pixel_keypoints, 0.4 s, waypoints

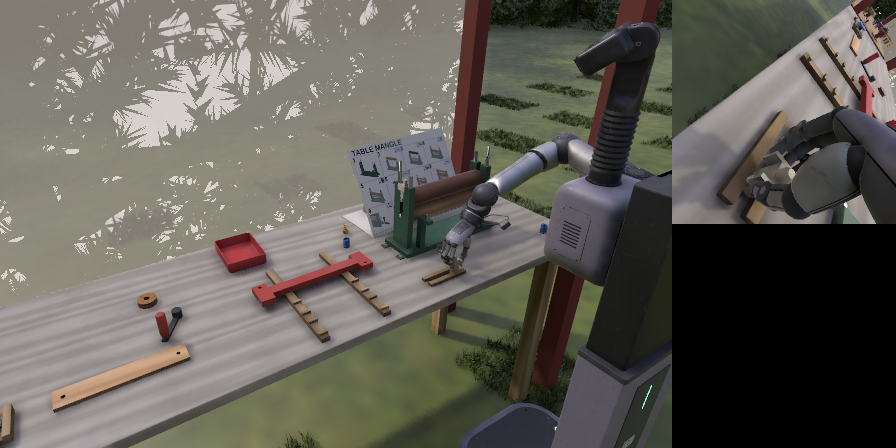R 344 107 1323, 3 88 47, -86 26 -44, 24, tips 13 20 104, 17 57 106, 3 57 105, -10 56 102. Base. Camera 771, -3 -88 -47

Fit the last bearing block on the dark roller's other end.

R624468500623523498616527503t502526491i500484495m501493497r500498500 B500500500
